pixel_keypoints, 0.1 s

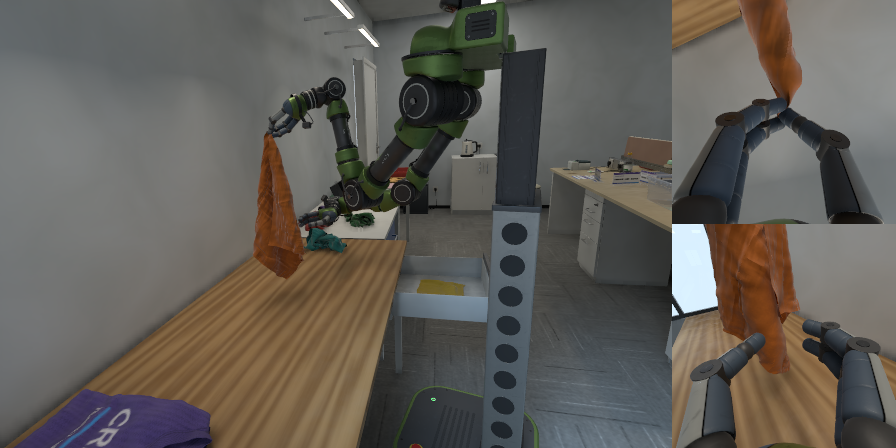R -115 -3 1467, -70 30 -65, -70 -15 70, 41, tips 0 -30 146, 12 28 147, -12 28 147. L -211 -307 1235, -74 56 39, -50 -6 -87, 0, tips 0 3 145, 12 -6 146, -12 -5 146. Base. Camera 1411, -6 -96 -27

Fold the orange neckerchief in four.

R485489503469503501458500500t500500500i500500500m500500500 L461324500t500478486i500517491m500517491 B500500500
